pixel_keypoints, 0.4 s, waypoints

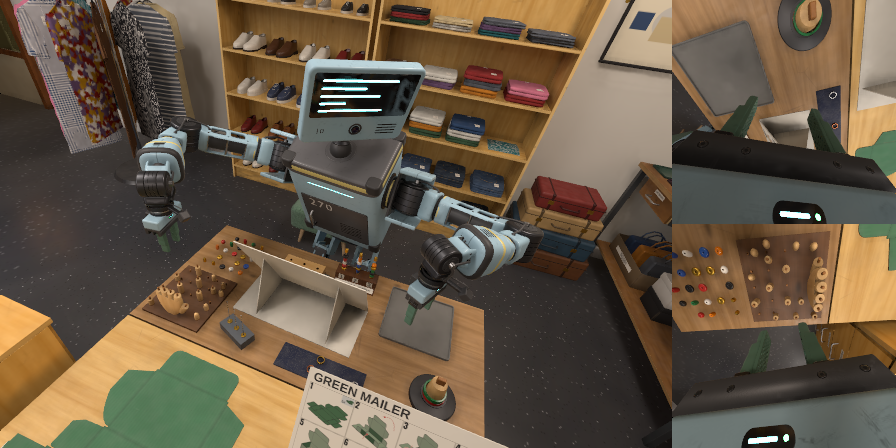R -501 56 994, -10 79 61, -19 59 -79, 40. L 219 234 870, -10 80 60, -74 34 -58, 71. Base. Camera 1703, 10 -79 -60

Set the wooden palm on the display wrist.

R319537480336570481321591482 L593583500570642500590617500 B500500500
